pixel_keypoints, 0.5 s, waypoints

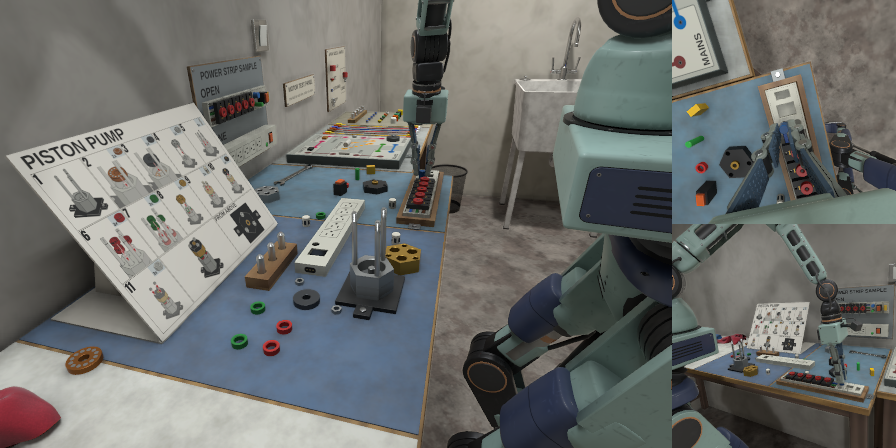R 216 -143 1003, 7 84 54, 96 10 -27, 14. Base. Camera 368, -3 -90 -44

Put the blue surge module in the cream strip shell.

R587348503579417502590418504 B500500500
